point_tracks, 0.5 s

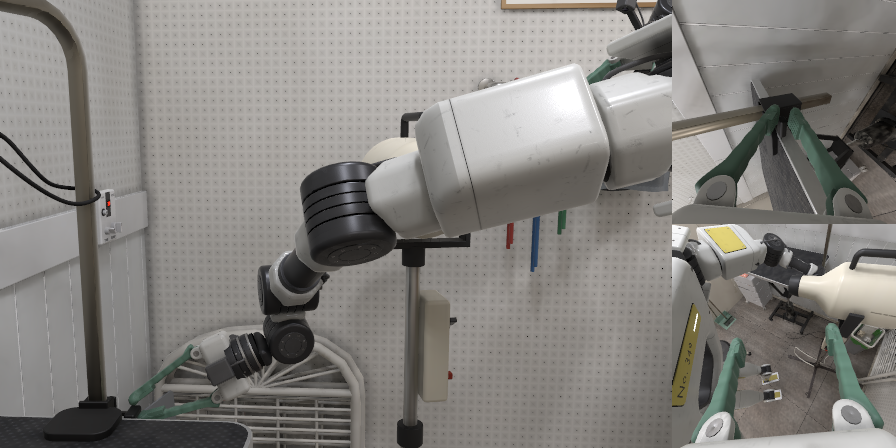R 455 -210 1068, -65 67 -37, -58 -12 80, 124. L -300 282 981, -90 42 -12, 43 90 2, 15. Camera 1321, 0 -99 -15
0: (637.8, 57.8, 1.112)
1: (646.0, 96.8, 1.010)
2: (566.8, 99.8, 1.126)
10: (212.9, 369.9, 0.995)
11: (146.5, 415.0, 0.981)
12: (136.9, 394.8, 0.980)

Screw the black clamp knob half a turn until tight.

0: (637.0, 57.9, 1.113)
1: (645.1, 96.8, 1.011)
2: (566.1, 99.9, 1.126)
10: (212.4, 372.2, 0.994)
11: (149.6, 424.5, 0.980)
12: (133.6, 391.9, 0.981)
